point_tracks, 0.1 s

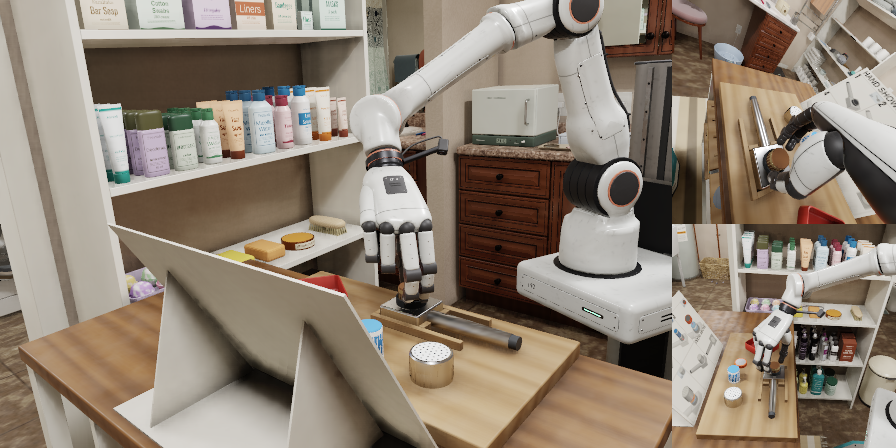R 124 98 904, 6 96 28, 9 28 -96, 51, tips 21 30 177, 33 102 178, 9 103 178, -14 57 94, -30 55 85. Base. Camera 446, -6 -96 -28
0: (407.8, 212.2, 0.870)
1: (405.0, 273.8, 0.938)
2: (414.7, 290.2, 0.870)
3: (0.021, 0.030, 0.177)
4: (0.033, 0.102, 0.178)
5: (0.009, 0.103, 0.178)
6: (-0.014, 0.057, 0.094)
7: (-0.030, 0.055, 0.085)
base: (0.000, 0.000, 0.000)

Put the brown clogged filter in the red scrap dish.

0: (408.0, 212.8, 0.871)
1: (405.0, 274.5, 0.939)
2: (414.5, 290.7, 0.871)
3: (0.021, 0.031, 0.177)
4: (0.033, 0.101, 0.178)
5: (0.009, 0.101, 0.178)
7: (-0.030, 0.055, 0.084)
